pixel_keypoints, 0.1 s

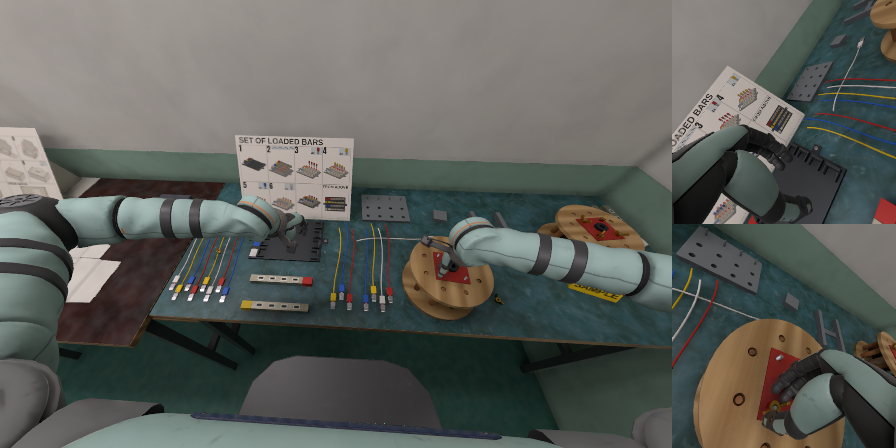R 282 123 594, -15 78 61, 60 -42 68, 18, tips 11 23 105, 20 54 105, 5 54 105. L -107 40 612, 0 65 76, -39 70 -59, 40, tips 13 -13 105, 20 -65 105, 6 -66 105. Base. Head 3 49. Camera 664, 0 -65 -76

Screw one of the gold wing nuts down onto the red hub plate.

R627517501603571510606564492t506506499m499496499 L453474500454535496466506504t500500500i500500500m500500500 B500500500
